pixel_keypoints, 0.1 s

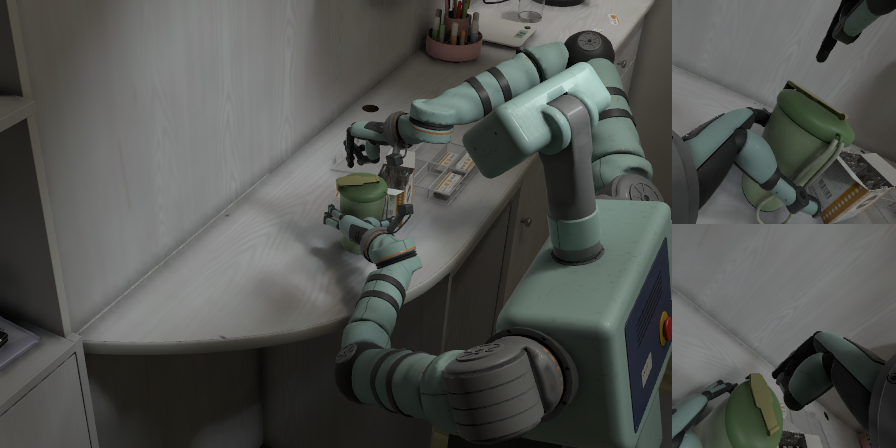R 30 -112 1739, -29 66 70, -73 -63 28, 0, tips 18 37 67, 15 40 104, 5 37 63. L 50 -19 1812, 23 -30 93, 97 15 -19, 81, tips 12 21 97, 18 -100 98, 3 -100 99. Camera 1063, 2 -83 -56

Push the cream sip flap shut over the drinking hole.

R538330497t501500500i500500501m500500500 L511516496t500500501i500501501m500500500
